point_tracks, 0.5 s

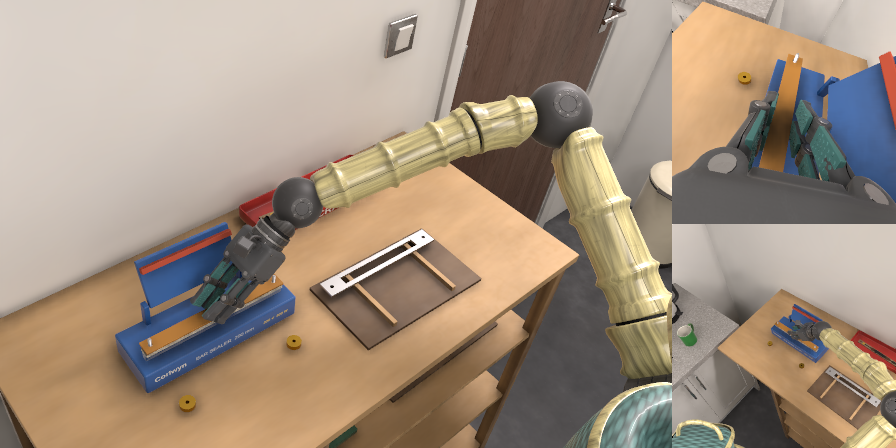R -213 140 1221, -64 76 7, -63 -58 52, 27. Base. Camera 1054, 9 -73 -68
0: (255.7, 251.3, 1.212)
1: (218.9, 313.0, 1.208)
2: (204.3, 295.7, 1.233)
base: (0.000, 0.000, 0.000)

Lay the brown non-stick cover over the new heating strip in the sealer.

0: (255.7, 254.6, 1.217)
1: (217.2, 313.9, 1.217)
2: (206.0, 300.5, 1.236)
